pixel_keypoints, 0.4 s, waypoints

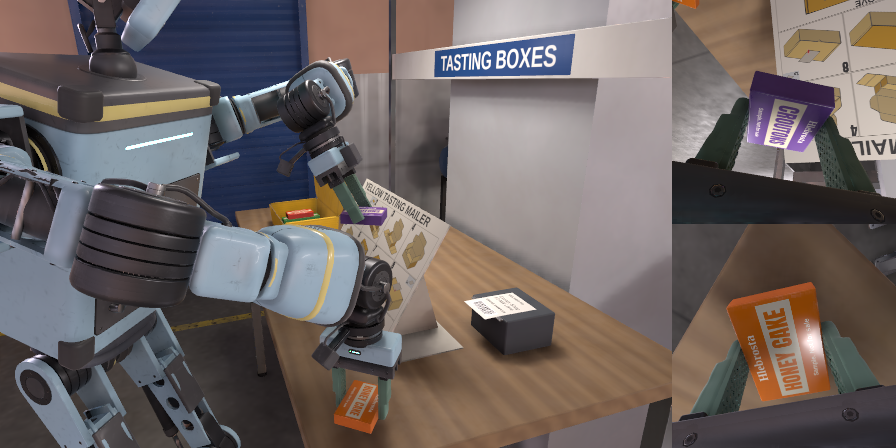R 39 274 689, 3 95 31, -92 -9 38, 57. L 45 -25 814, 49 86 13, 30 -30 90, 53. Base. Camera 1326, -4 -95 -31

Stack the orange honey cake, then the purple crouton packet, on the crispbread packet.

R509619462531744448499714476 L491390500527470495518485504 B500500500
